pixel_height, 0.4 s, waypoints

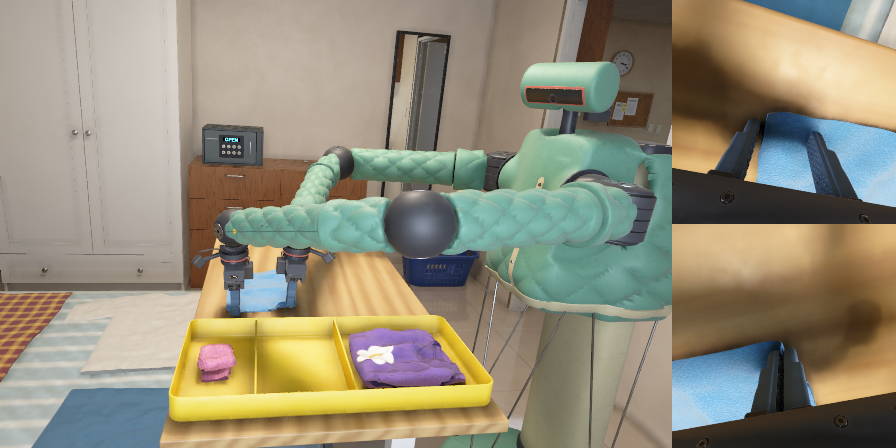R -82 524 1080, -7 100 -1, 17 0 -99, 3. L -216 531 1050, 2 100 7, -19 -6 98, 48. Base. Camera 546, 2 28 96, 100 -7 0

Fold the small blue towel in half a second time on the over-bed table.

R289300020500500500501 L235304013501500500495 B500500500
